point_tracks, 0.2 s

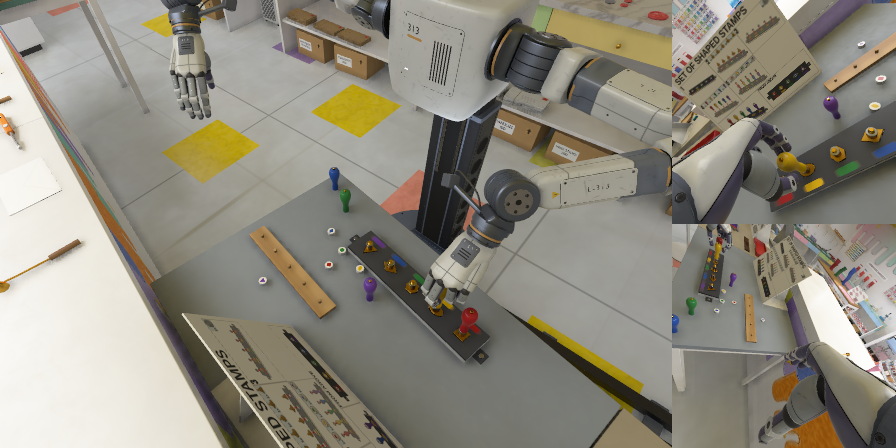R -300 -295 942, 5 63 77, 7 77 -64, 96, tips 15 -12 123, 21 106 124, 4 106 125, -13 107 122, -28 104 102. L 203 124 763, 5 63 78, 75 -54 39, 33, tips 15 -23 124, 24 -70 125, 7 -71 126, -10 -40 66, -22 -39 59. Base. Camera 1638, -5 -63 -77
0: (190.4, 47.4, 0.850)
1: (210.2, 83.5, 0.979)
2: (203.8, 111.7, 0.906)
3: (0.015, -0.012, 0.123)
4: (0.021, 0.106, 0.124)
5: (0.004, 0.106, 0.125)
6: (-0.013, 0.107, 0.122)
7: (-0.028, 0.104, 0.102)
10: (452.8, 251.8, 0.670)
11: (450.6, 279.9, 0.773)
12: (432.7, 296.6, 0.753)
13: (0.015, -0.023, 0.124)
14: (0.024, -0.070, 0.125)
15: (0.007, -0.071, 0.126)
16: (-0.010, -0.040, 0.066)
17: (-0.022, -0.039, 0.059)
base: (0.000, 0.000, 0.000)

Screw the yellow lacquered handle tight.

0: (190.2, 47.5, 0.850)
1: (210.1, 83.6, 0.979)
2: (203.7, 111.8, 0.906)
10: (452.3, 252.1, 0.669)
11: (444.7, 277.5, 0.777)
12: (437.6, 300.2, 0.747)
13: (0.015, -0.024, 0.124)
15: (0.007, -0.071, 0.125)
17: (-0.021, -0.040, 0.059)
